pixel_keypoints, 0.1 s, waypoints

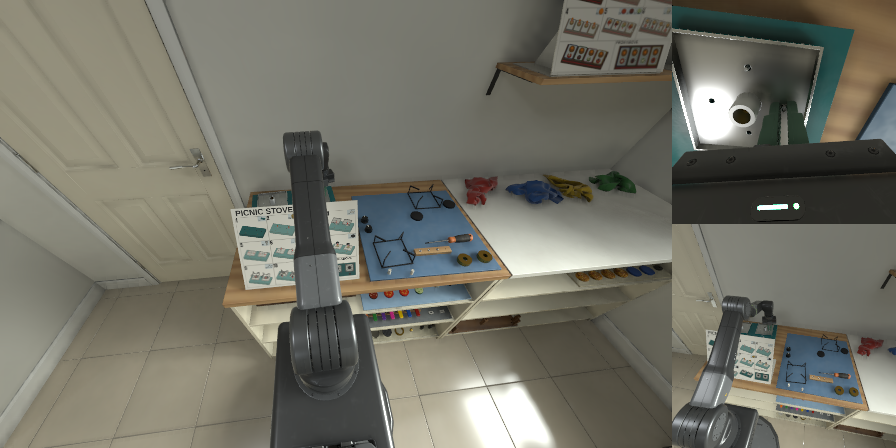R -65 -145 1096, 0 69 72, 92 -28 26, 7. Base. Head -6 46. Camera 759, 0 -69 -72

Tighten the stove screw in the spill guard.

R485423499481455498489452501 B500500500 E498500
